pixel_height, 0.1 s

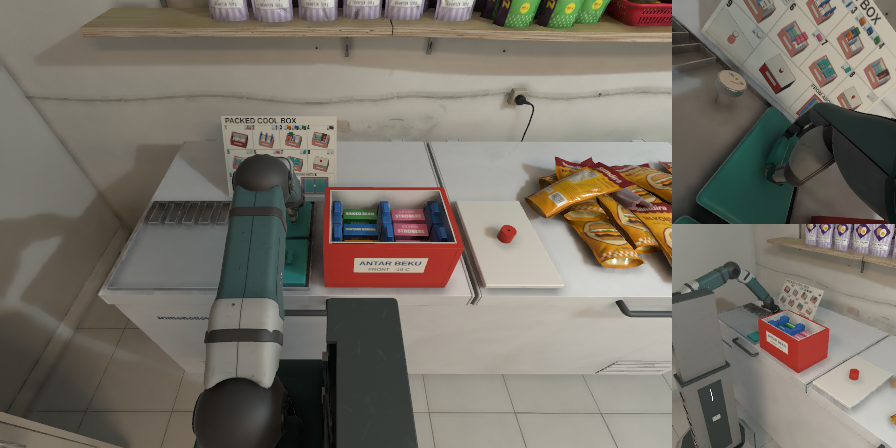R -145 823 780, -2 100 0, 1 0 100, 27, tips 15 18 124, 16 77 125, 6 44 69. Base. Head -90 48. Camera 865, 0 74 67, 100 0 0

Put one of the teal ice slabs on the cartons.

R293210065500500500485t502522495i502478495m500500497 B500500500
